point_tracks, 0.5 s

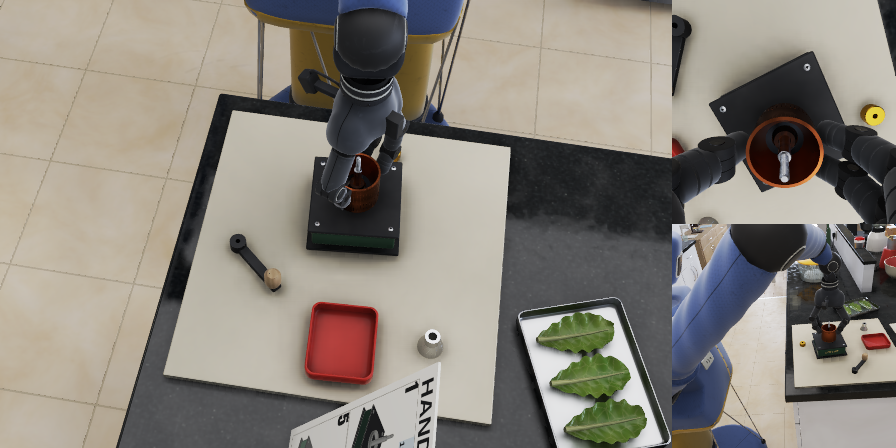R 29 -63 1216, -3 51 86, 56 -70 44, 51, tips 0 -38 176, 15 36 178, -15 34 178. Camera 1122, 2 -51 -86
0: (362.4, 116.9, 1.114)
1: (342.1, 193.0, 1.201)
2: (372.2, 155.5, 1.232)
3: (0.000, -0.038, 0.176)
4: (0.015, 0.036, 0.178)
5: (-0.015, 0.034, 0.178)

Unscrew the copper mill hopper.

0: (362.4, 116.0, 1.113)
1: (366.5, 190.0, 1.203)
2: (348.8, 157.2, 1.229)
3: (0.000, -0.026, 0.174)
4: (0.015, 0.025, 0.175)
5: (-0.015, 0.026, 0.176)
